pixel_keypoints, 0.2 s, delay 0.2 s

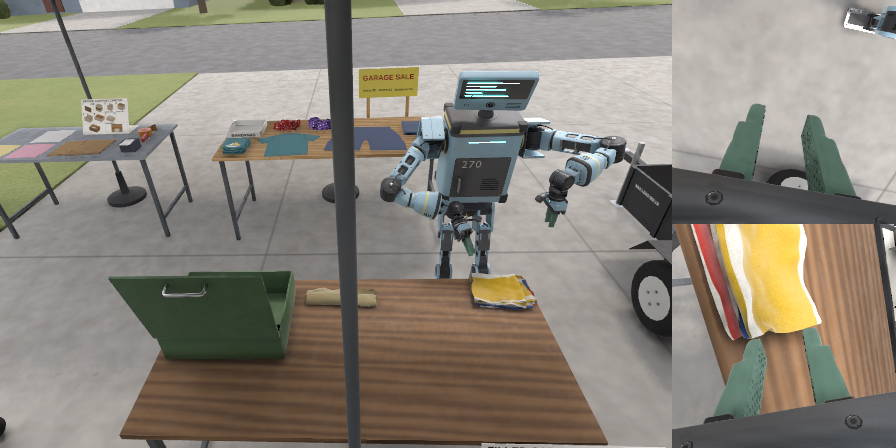R 598 125 1801, 26 90 -34, -8 -33 -94, 30. L 936 -9 1788, 5 83 56, 2 -56 83, 30. Base. Camera 1265, -5 -83 -56

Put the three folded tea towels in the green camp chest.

R622506507626546513629542513 L718460500 B500500500
